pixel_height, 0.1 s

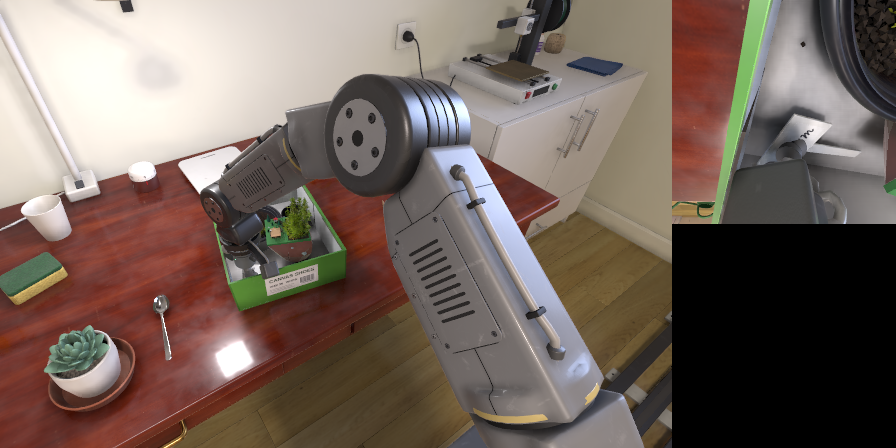R -160 567 493, 1 100 1, 59 -1 81, 0. Base. Camera 582, 1 65 76, 100 -1 0

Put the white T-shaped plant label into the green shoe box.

R250283005499500501500 B500500500
